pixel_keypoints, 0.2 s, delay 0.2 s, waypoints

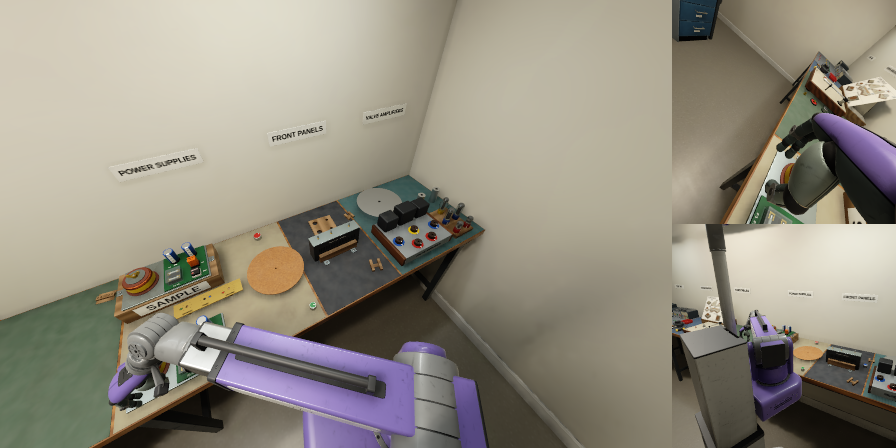R -454 412 547, 0 70 71, -87 35 -34, 39, tips 15 20 122, 24 74 123, 6 74 123, -9 32 79, -18 32 70. Base. Camera 836, 0 -70 -72

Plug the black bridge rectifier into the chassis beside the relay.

done
